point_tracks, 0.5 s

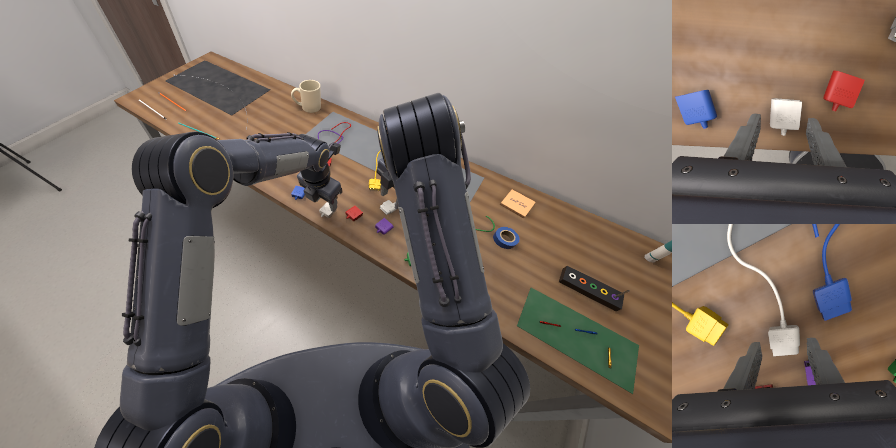R 162 -76 856, 0 57 82, 59 66 -46, 50. L -31 -63 845, 12 42 90, 79 50 -34, 51. Camera 709, 0 -57 -82
0: (397.6, 167.1, 0.757)
1: (382.6, 189.7, 0.872)
2: (398.7, 204.6, 0.840)
10: (316.9, 178.0, 0.737)
11: (334.1, 207.0, 0.833)
12: (315.0, 195.4, 0.857)

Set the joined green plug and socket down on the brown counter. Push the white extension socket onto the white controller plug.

0: (396.9, 171.8, 0.772)
1: (382.2, 193.5, 0.886)
2: (398.0, 208.2, 0.854)
10: (317.8, 182.6, 0.750)
11: (334.5, 210.7, 0.846)
12: (315.7, 199.1, 0.870)
